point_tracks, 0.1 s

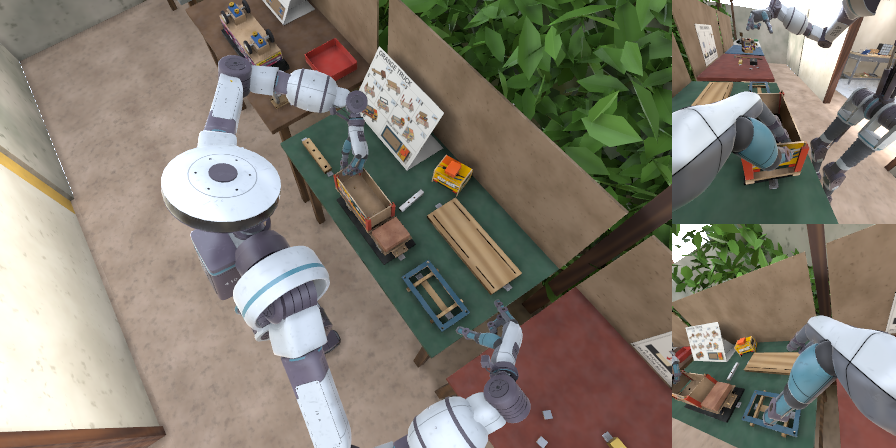R 410 264 1211, -36 -30 88, 84 -53 16, 79, tips 21 -10 153, 22 125 154, 8 54 93. L 37 -208 1649, -39 72 58, -57 -68 46, 0, tips 21 -48 153, 29 -67 155, 6 -67 154. Base. Camera 1574, -9 -41 -91
0: (510.7, 339.8, 1.105)
1: (466.3, 326.7, 1.203)
2: (493.9, 306.9, 1.219)
3: (0.021, -0.010, 0.153)
4: (0.022, 0.125, 0.154)
5: (0.008, 0.054, 0.093)
10: (357.8, 143.1, 1.580)
11: (343.1, 167.2, 1.654)
12: (346.1, 170.4, 1.645)
13: (0.021, -0.048, 0.153)
14: (0.029, -0.067, 0.155)
15: (0.006, -0.067, 0.154)
base: (0.000, 0.000, 0.000)

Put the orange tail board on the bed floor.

0: (510.7, 339.8, 1.105)
1: (466.2, 326.7, 1.203)
2: (493.9, 306.9, 1.219)
4: (0.022, 0.126, 0.154)
5: (0.009, 0.054, 0.093)
10: (357.9, 144.8, 1.590)
11: (343.3, 168.6, 1.664)
12: (346.3, 171.9, 1.655)
13: (0.023, -0.062, 0.148)
14: (0.029, -0.056, 0.151)
15: (0.007, -0.062, 0.152)
